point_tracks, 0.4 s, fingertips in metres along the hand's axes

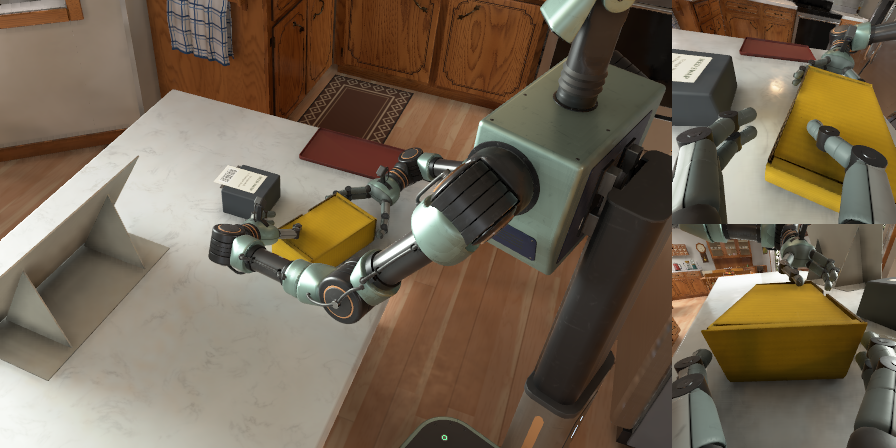R 44 -16 1677, -69 60 -40, -71 -49 50, 126, tips 0 -87 138, 12 86 139, -12 86 139. L -123 -1 1587, 43 -18 88, 89 26 -38, 55, tips 0 34 145, 12 -38 146, -12 -38 147. Base. Camera 2073, 4 -74 -67
0: (384.4, 188.9, 1.725)
1: (374.4, 231.4, 1.641)
2: (331.9, 202.8, 1.714)
3 thumb: (0.000, -0.087, 0.138)
4 index: (0.012, 0.086, 0.139)
5 middle: (-0.012, 0.086, 0.139)
10: (255.8, 232.6, 1.481)
11: (296.9, 226.8, 1.572)
12: (269.5, 218.5, 1.601)
13 thumb: (0.000, 0.034, 0.145)
14 index: (0.012, -0.038, 0.146)
15 middle: (-0.012, -0.038, 0.147)
base: (0.000, 0.000, 0.000)

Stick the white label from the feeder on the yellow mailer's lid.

0: (385.4, 186.1, 1.723)
1: (375.4, 230.1, 1.644)
2: (333.0, 201.4, 1.716)
3 thumb: (0.000, -0.087, 0.137)
10: (240.4, 227.1, 1.429)
11: (284.2, 221.8, 1.520)
12: (254.8, 212.6, 1.550)
13 thumb: (0.000, 0.038, 0.146)
base: (0.000, 0.000, -0.001)
